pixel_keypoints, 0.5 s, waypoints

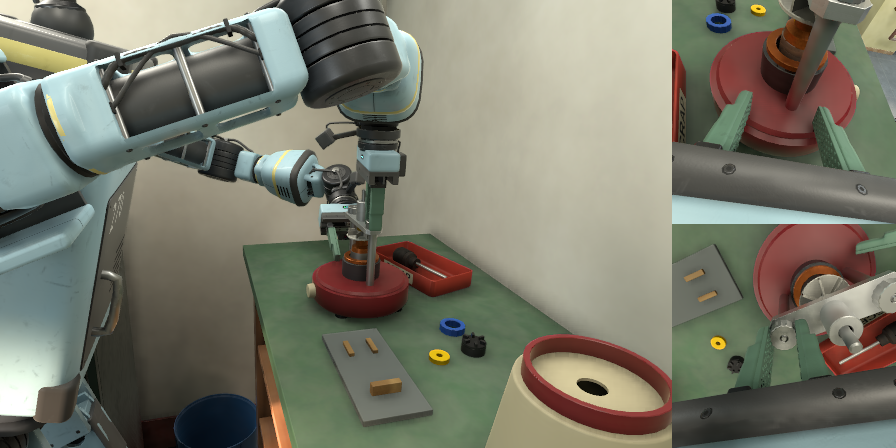R 62 -6 794, -3 95 30, -13 -30 94, 22. L 36 57 932, 14 70 -70, -98 2 -18, 59. Base. Camera 399, 3 -95 -30

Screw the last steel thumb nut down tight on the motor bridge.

R541385500532494519542492482 L507485502496549504536547503 B500500500
